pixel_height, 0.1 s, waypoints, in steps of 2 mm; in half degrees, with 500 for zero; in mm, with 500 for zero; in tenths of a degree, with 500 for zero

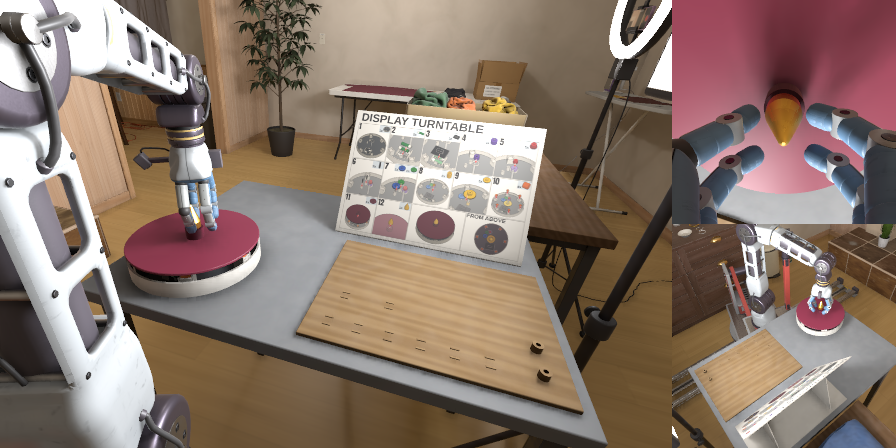R -247 315 582, 3 100 0, -24 0 97, 34, tips 19 -25 147, 18 25 146, -18 24 146, -18 -25 146. Base. Camera 1168, 2 48 88, 100 -5 0

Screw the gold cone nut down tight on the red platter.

R200215426500414500501i500500500m500499500r500500500 B500500500
